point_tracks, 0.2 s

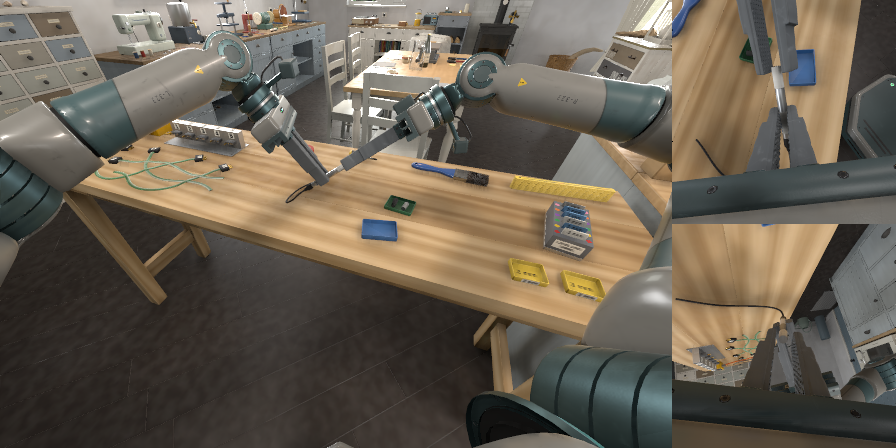R 28 -128 541, -82 43 38, -24 34 -91, 21. L -30 -103 565, 58 61 54, -1 66 -75, 10. Camera 420, 0 -75 -66
0: (402.1, 127.8, 0.495)
1: (350.6, 159.7, 0.560)
2: (346.7, 162.2, 0.522)
10: (282.9, 130.5, 0.500)
11: (320.7, 179.1, 0.554)
12: (321.4, 171.7, 0.576)

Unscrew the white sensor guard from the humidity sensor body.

0: (400.7, 128.5, 0.495)
1: (351.6, 164.4, 0.559)
2: (343.2, 158.5, 0.523)
10: (282.7, 130.5, 0.500)
11: (320.7, 177.8, 0.557)
12: (321.1, 172.8, 0.572)
